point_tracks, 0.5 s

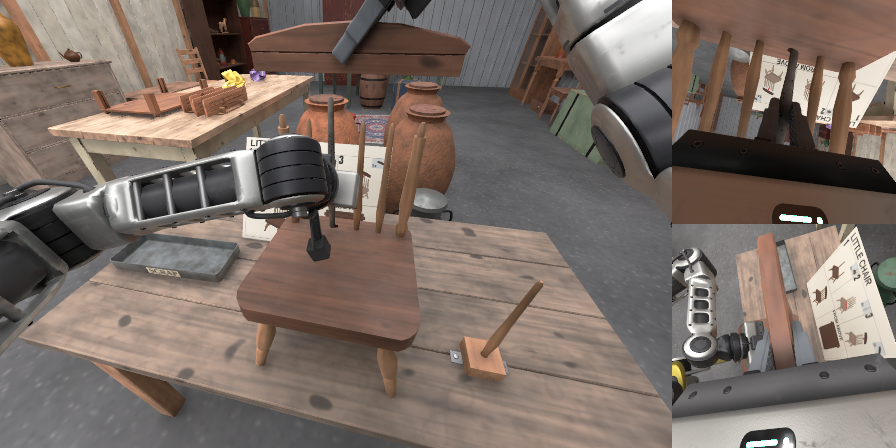R 13 -231 331, -63 52 58, 21 -60 77, 22. L -8 -54 449, 17 -2 99, -98 -14 16, 14. Base. Head 5 38. Camera 1112, 0 -79 -62
0: (419.3, -57.0, 0.261)
1: (341.9, 49.8, 0.314)
2: (347.6, 47.9, 0.347)
10: (314.3, 184.4, 0.330)
11: (321.5, 192.0, 0.452)
12: (340.1, 194.3, 0.446)
base: (0.000, 0.000, 0.000)
head: (0.088, 0.663)

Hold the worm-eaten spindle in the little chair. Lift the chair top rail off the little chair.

0: (419.3, -57.9, 0.261)
1: (343.4, 48.8, 0.322)
2: (346.1, 47.9, 0.338)
10: (242.0, 164.7, 0.293)
11: (272.6, 188.5, 0.413)
12: (283.2, 193.0, 0.409)
head: (0.090, 0.662)
